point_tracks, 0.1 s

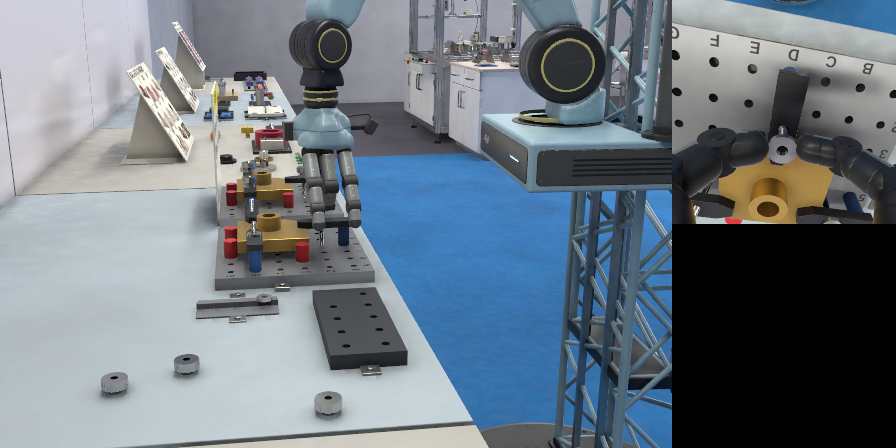R -25 -30 1369, 1 97 26, 25 25 -94, 20, tips 0 -24 158, 30 108 169, 0 19 160, -30 107 170. Base. Camera 427, -1 -96 -27
0: (320.2, 137.8, 1.337)
1: (318.4, 203.1, 1.387)
2: (323.6, 208.3, 1.350)
3: (0.000, -0.024, 0.158)
4: (0.030, 0.108, 0.169)
5: (0.000, 0.019, 0.160)
6: (-0.030, 0.107, 0.170)
base: (0.000, 0.000, 0.000)

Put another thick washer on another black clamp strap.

0: (320.1, 137.7, 1.337)
1: (319.3, 204.0, 1.380)
2: (322.5, 207.2, 1.357)
3: (0.000, -0.022, 0.157)
4: (0.030, 0.109, 0.169)
5: (0.000, 0.015, 0.158)
6: (-0.030, 0.109, 0.169)
